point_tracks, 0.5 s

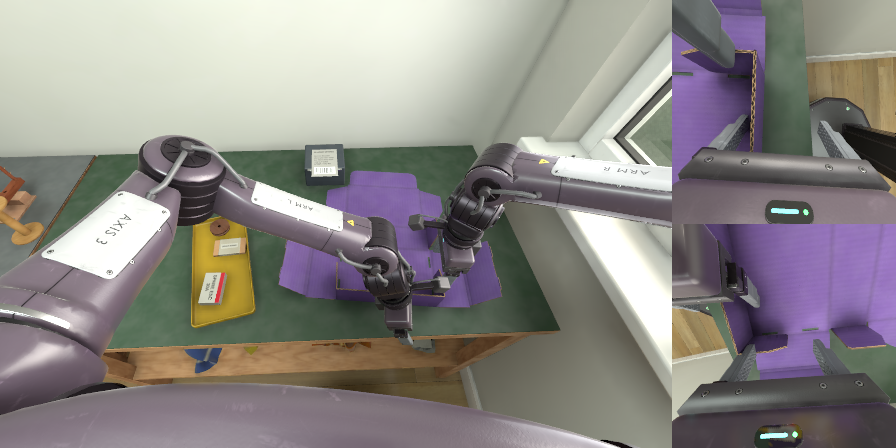R 237 95 660, 0 59 80, 10 -80 59, 82. L 160 207 659, 35 57 74, -12 81 -57, 100. Base. Head 6 54. Camera 673, 0 -58 -81
0: (457.5, 235.4, 0.564)
1: (442.2, 285.9, 0.630)
2: (437.2, 245.9, 0.690)
10: (395.1, 293.8, 0.570)
11: (406.2, 342.4, 0.625)
12: (405.1, 289.6, 0.693)
base: (0.000, 0.000, 0.000)
head: (0.098, 0.948)

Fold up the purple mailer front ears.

0: (455.3, 234.3, 0.578)
1: (440.2, 283.1, 0.646)
2: (435.8, 244.2, 0.705)
10: (393.5, 296.2, 0.584)
11: (404.0, 347.1, 0.630)
12: (402.9, 296.0, 0.706)
